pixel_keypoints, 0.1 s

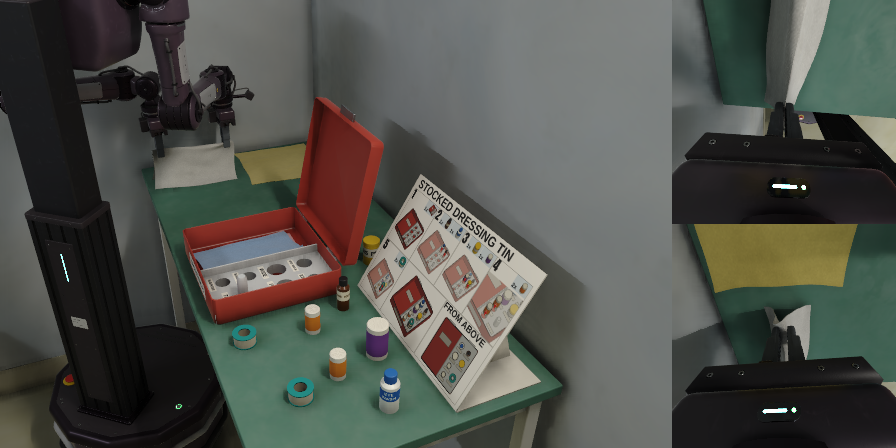R -345 -255 1940, 1 86 51, 41 46 -79, 9. L -530 -216 1872, 1 86 51, 40 46 -79, 3. Base. Camera 868, 0 -86 -51

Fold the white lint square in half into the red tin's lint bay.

R385317497389370495390373499 L318329496325388494323383498 B500500500
